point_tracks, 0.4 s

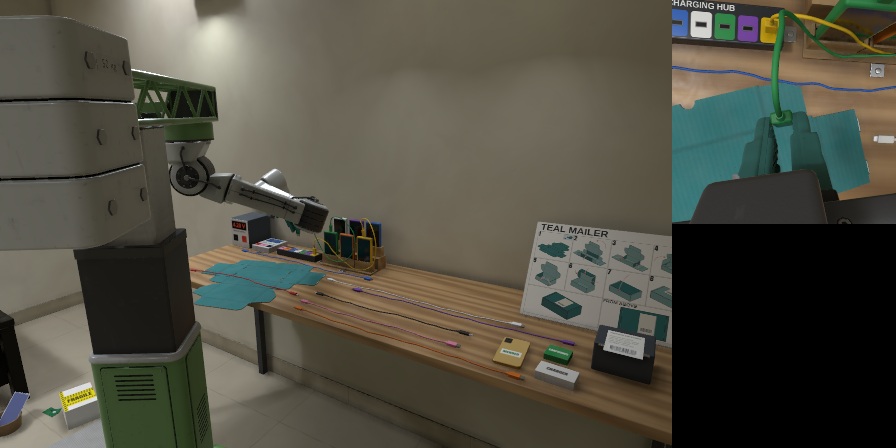R -161 16 1780, 32 79 52, 90 -9 -42, 15. Base. Camera 626, -3 -97 -25
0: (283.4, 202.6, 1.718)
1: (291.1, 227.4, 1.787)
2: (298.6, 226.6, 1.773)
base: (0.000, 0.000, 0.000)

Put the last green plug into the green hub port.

0: (284.0, 209.2, 1.804)
1: (294.6, 228.6, 1.886)
2: (298.4, 228.9, 1.875)
